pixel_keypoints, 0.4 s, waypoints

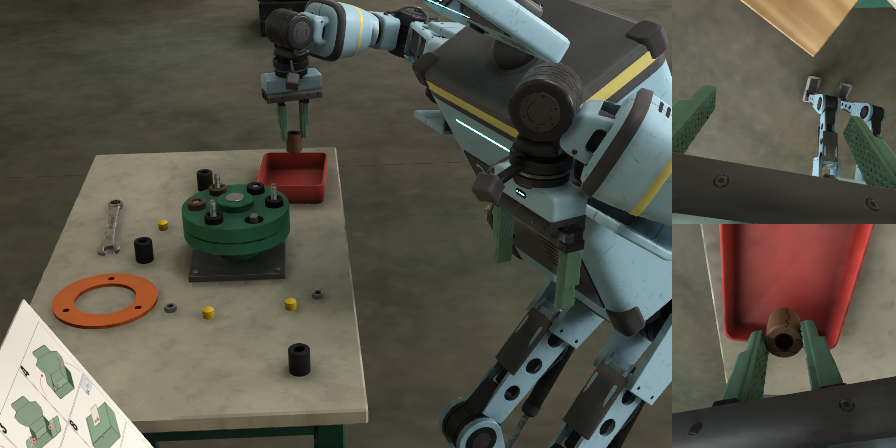R -84 -182 2009, 2 90 44, -95 15 -26, 30. L 226 57 1164, 1 90 44, -43 -39 82, 110. Base. Camera 817, -2 -90 -44

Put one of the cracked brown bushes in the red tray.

R455292505466377504447380505 L701430500
